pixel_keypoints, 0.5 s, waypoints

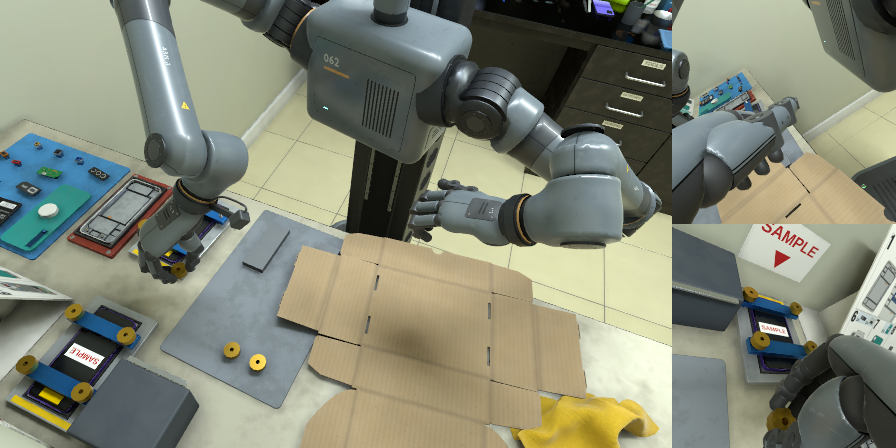R -262 76 707, -5 63 78, -87 35 -34, 17, tips 16 31 123, 25 63 125, 6 65 124, -13 41 58. L 183 15 666, -3 44 90, 87 45 -19, 0, tips 67 -95 79, 27 -81 105, 6 -85 111, -16 -79 106. Camera 1516, 5 -64 -77

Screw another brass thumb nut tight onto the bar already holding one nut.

R333450586353511576348524576t504525490i499487496m500489495r500500500 L640456500620517500608508500t499500500i500500500m500500499r500501500
